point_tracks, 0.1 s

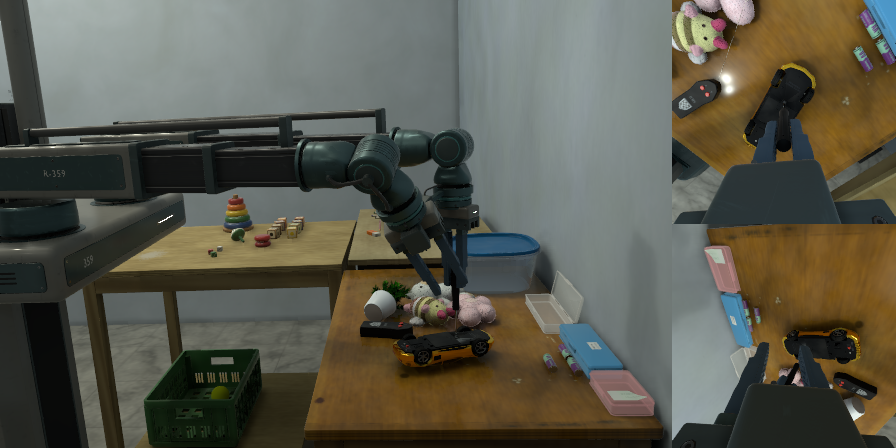R 176 91 923, 52 73 44, -85 41 32, 34. L 214 101 1059, 6 98 20, 75 9 -65, 14. Camera 1227, -6 -98 -20
0: (412.1, 225.1, 0.869)
1: (462.9, 274.2, 0.914)
2: (431.6, 287.2, 0.931)
10: (452.6, 213.5, 1.035)
11: (462.2, 280.2, 1.048)
12: (445.6, 277.3, 1.070)

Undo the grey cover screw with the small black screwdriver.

10: (452.5, 213.4, 1.036)
11: (456.9, 280.0, 1.051)
12: (450.6, 277.2, 1.069)
